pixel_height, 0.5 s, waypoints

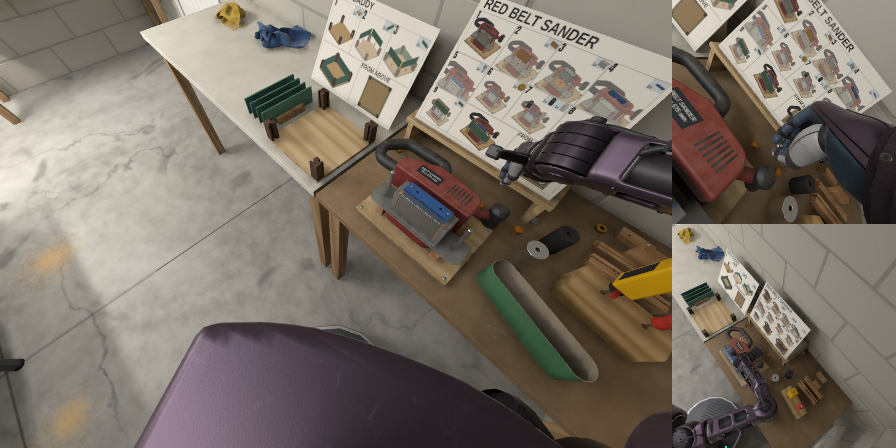R 340 404 325, 4 100 5, 52 -6 85, 3, tips 13 31 104, 20 46 105, 5 47 105, -8 34 53, -18 33 48. Base. Head 19 61. Camera 626, 0 88 48, 100 0 0

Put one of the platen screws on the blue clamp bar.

R505177223500500500497t500502499i499500500m500499500r500500501l500500500 B478634475
